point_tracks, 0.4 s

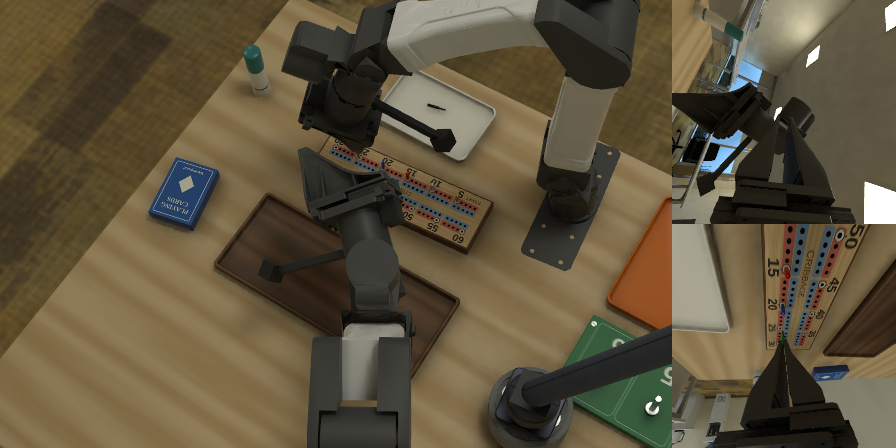R 31 -105 1414, -24 36 90, -22 88 -41, 3. L -35 -79 1260, -25 -93 27, -34 -17 -92, 13. Camera 2055, -9 -44 -89
0: (383.1, 104.3, 1.306)
1: (359.5, 138.1, 1.418)
2: (355.9, 152.8, 1.409)
10: (330.7, 251.2, 1.228)
11: (301.2, 154.5, 1.245)
12: (311.3, 160.7, 1.275)

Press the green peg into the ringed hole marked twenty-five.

0: (382.9, 103.7, 1.309)
1: (359.3, 138.5, 1.421)
2: (356.1, 151.1, 1.413)
10: (330.7, 251.2, 1.228)
11: (301.3, 154.5, 1.245)
12: (311.3, 160.7, 1.275)
